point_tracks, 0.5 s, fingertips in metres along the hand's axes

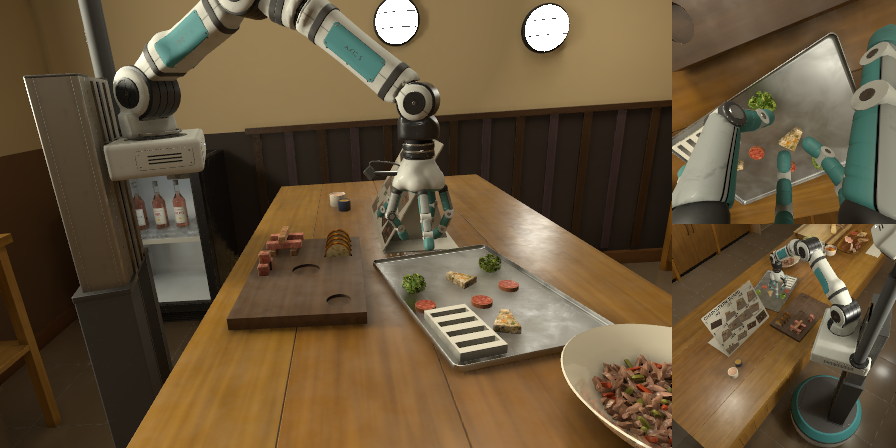R 167 14 852, 6 95 31, 96 -14 25, 46, tips 0 -31 147, 112 -36 130, 18 25 146, -18 25 147, -111 -36 131. Base. Camera 402, -7 -95 -30
0: (417.7, 171.4, 0.815)
1: (402.9, 232.4, 0.844)
2: (432.5, 227.6, 0.860)
3 thumb: (0.000, -0.031, 0.147)
4 index: (0.112, -0.036, 0.130)
5 middle: (0.018, 0.025, 0.146)
6 ring: (-0.018, 0.025, 0.147)
7 little: (-0.111, -0.036, 0.131)
base: (0.000, 0.000, 0.000)

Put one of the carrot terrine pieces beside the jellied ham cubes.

0: (462.9, 183.2, 0.807)
1: (445.9, 244.6, 0.836)
2: (477.0, 239.3, 0.851)
3 thumb: (0.000, -0.033, 0.147)
4 index: (0.113, -0.036, 0.130)
5 middle: (0.019, 0.026, 0.146)
6 ring: (-0.019, 0.026, 0.147)
7 little: (-0.113, -0.037, 0.129)
